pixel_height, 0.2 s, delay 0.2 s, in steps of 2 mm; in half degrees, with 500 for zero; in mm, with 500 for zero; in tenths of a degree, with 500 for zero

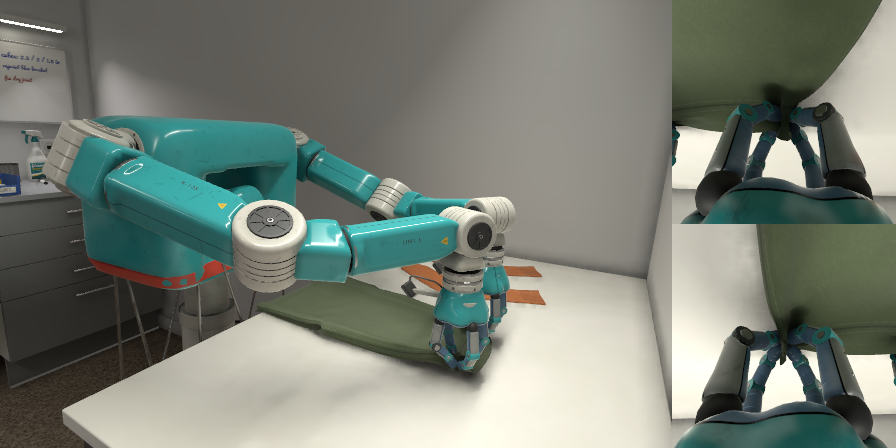R 203 353 608, 4 100 0, 98 -4 20, 7, tips 0 -10 120, 12 0 119, 0 10 119, -9 0 118. L 282 354 731, 2 100 -5, -20 5 98, 5, tips 0 10 119, 10 0 119, 0 -9 119, -7 0 118. Base. Camera 1177, 0 21 98, 100 -2 0

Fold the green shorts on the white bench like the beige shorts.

R449341427490501490493t500517487i471500479m500473479r526500480 L474310427496500488495t500482487i472500479m500525480r524500481 B500500500
